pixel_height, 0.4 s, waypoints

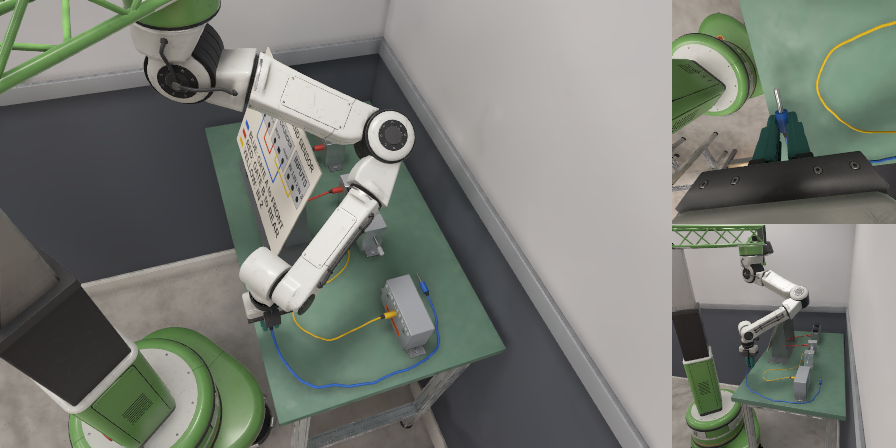R -72 978 420, 0 100 0, 95 0 32, 14. Base. Camera 1051, 6 81 58, 100 -8 0

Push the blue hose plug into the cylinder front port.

R281308128499517501486 B500500500
